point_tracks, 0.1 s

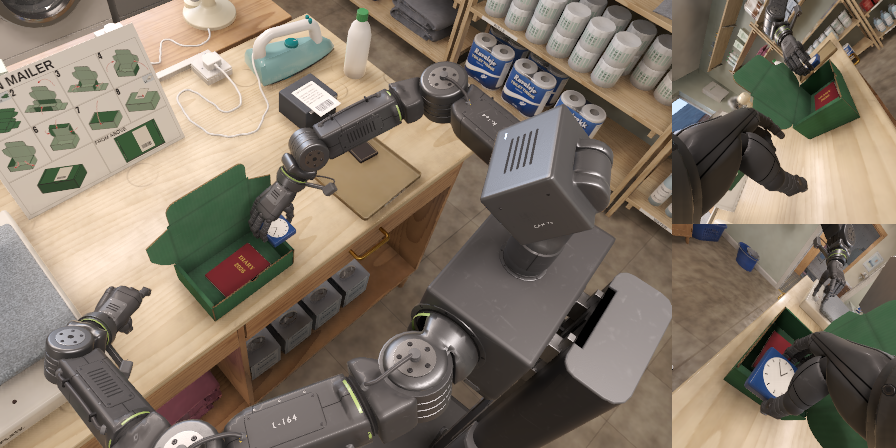R -131 9 1172, -8 55 83, -74 53 -42, 57, tips 13 4 105, 18 73 105, 3 74 105, -10 74 102, -23 70 92. L -375 164 1021, -8 25 97, -38 89 -26, 40, tips 12 -3 105, 13 -75 105, 5 -37 62, -8 -34 55, -18 -33 50. Base. Camera 1945, 9 -56 -83
0: (274.0, 194.1, 1.073)
1: (288.6, 217.8, 1.189)
2: (260.9, 236.6, 1.156)
3: (0.013, 0.004, 0.105)
4: (0.018, 0.073, 0.105)
5: (0.003, 0.074, 0.105)
6: (-0.010, 0.074, 0.102)
7: (-0.023, 0.070, 0.092)
10: (117.6, 302.8, 0.905)
11: (129.7, 324.2, 1.013)
12: (144.9, 294.7, 1.029)
13: (0.012, -0.003, 0.105)
14: (0.013, -0.075, 0.105)
15: (0.005, -0.037, 0.062)
16: (-0.008, -0.034, 0.055)
17: (-0.018, -0.033, 0.050)
base: (0.000, 0.000, 0.000)

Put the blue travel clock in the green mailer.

0: (249.9, 208.2, 1.061)
1: (264.3, 232.8, 1.173)
2: (240.7, 248.1, 1.147)
3: (0.014, 0.024, 0.104)
4: (0.018, 0.062, 0.104)
5: (0.003, 0.068, 0.104)
6: (-0.010, 0.072, 0.102)
7: (-0.023, 0.069, 0.092)
10: (117.8, 302.7, 0.905)
11: (129.9, 324.1, 1.013)
12: (145.0, 294.7, 1.029)
14: (0.013, -0.075, 0.106)
15: (0.005, -0.037, 0.063)
17: (-0.017, -0.033, 0.050)
